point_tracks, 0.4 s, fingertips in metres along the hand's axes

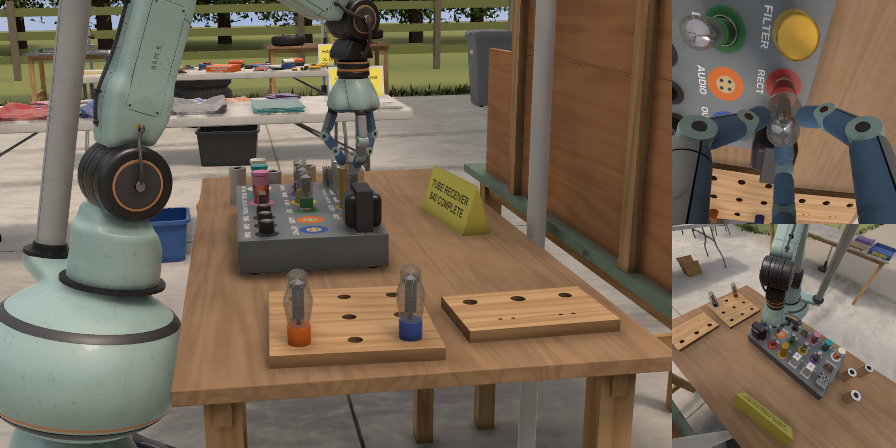R 33 -121 1555, 1 97 26, 98 5 -21, 25, tips 0 -21 145, 18 10 145, -17 10 145. Base. Camera 459, -2 -97 -26
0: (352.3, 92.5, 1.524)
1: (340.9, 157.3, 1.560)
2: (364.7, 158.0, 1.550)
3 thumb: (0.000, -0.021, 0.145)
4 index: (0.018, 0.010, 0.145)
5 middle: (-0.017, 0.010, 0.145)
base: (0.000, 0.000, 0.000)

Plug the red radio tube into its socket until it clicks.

0: (352.9, 97.3, 1.524)
1: (345.0, 161.9, 1.560)
2: (361.0, 162.5, 1.553)
3 thumb: (0.000, -0.012, 0.141)
4 index: (0.005, 0.003, 0.139)
5 middle: (-0.004, 0.003, 0.138)
